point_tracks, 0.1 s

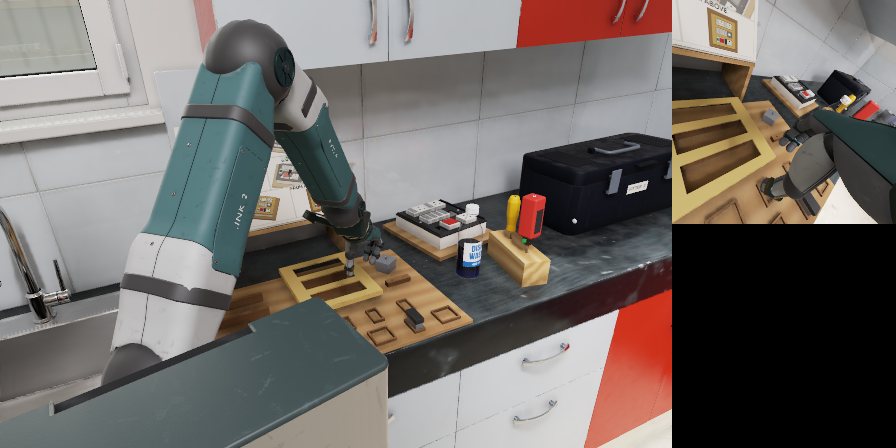R 54 91 996, -9 83 55, 62 -39 68, 54, tips 15 12 124, 21 81 125, 4 82 126. Base. Camera 652, -6 -91 -42
0: (365.5, 219.0, 0.930)
1: (349.0, 270.8, 0.971)
2: (368.1, 256.0, 1.022)
3: (0.015, 0.012, 0.124)
4: (0.021, 0.081, 0.125)
5: (0.004, 0.082, 0.126)
base: (0.000, 0.000, 0.000)

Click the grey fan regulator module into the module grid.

0: (365.2, 219.2, 0.930)
1: (348.7, 271.0, 0.970)
2: (367.8, 256.2, 1.021)
5: (0.004, 0.083, 0.126)
base: (0.003, 0.000, -0.067)
